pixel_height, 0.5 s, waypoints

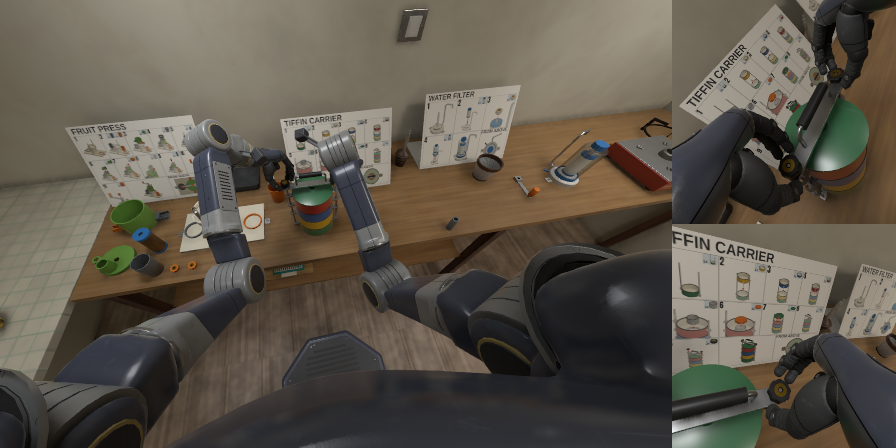R 3 501 493, -20 97 10, 46 0 89, 32, tips 15 23 124, 24 71 125, 6 71 125, -10 41 63, -22 40 57. L -157 500 467, 19 98 -10, -50 1 -87, 33, tips 15 -23 124, 24 -71 125, 7 -71 125, -9 -40 63, -21 -39 58. Base. Camera 744, 0 84 54, 100 0 0

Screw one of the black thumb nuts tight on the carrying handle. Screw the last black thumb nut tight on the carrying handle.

R336175242500391500501t500500500i500499500m500501501r500500503l500500502 L283181243499391499501t500500500i500500500m500500500r499499504l500500501 B500500500
